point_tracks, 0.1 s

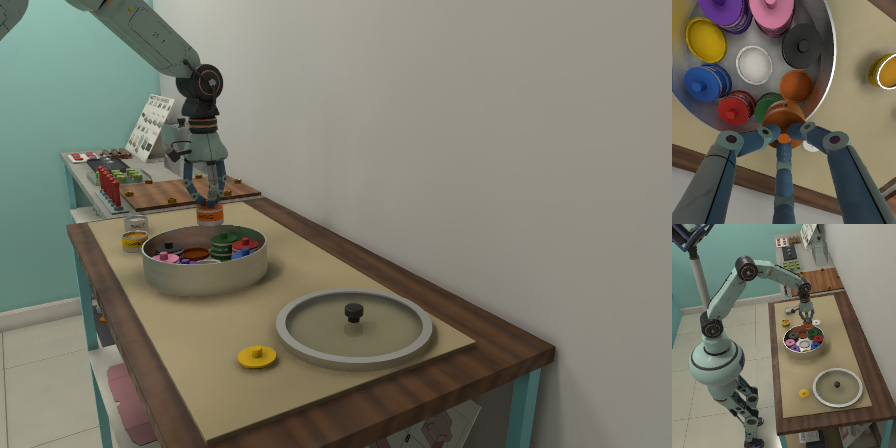R -280 -54 1160, 0 95 31, -47 -28 84, 10, tips 0 -13 146, 12 7 146, -11 6 146. Base. Camera 444, 1 -95 -30
0: (203.9, 144.4, 1.122)
1: (210.2, 200.2, 1.148)
2: (206.6, 197.0, 1.173)
3: (0.000, -0.013, 0.146)
4: (0.012, 0.007, 0.146)
5: (-0.011, 0.006, 0.146)
base: (0.000, 0.000, 0.000)

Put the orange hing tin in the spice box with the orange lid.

0: (190.3, 145.5, 1.113)
1: (196.1, 201.1, 1.142)
2: (193.4, 199.0, 1.159)
3: (0.000, 0.000, 0.140)
4: (-0.003, -0.002, 0.136)
5: (0.005, -0.004, 0.136)
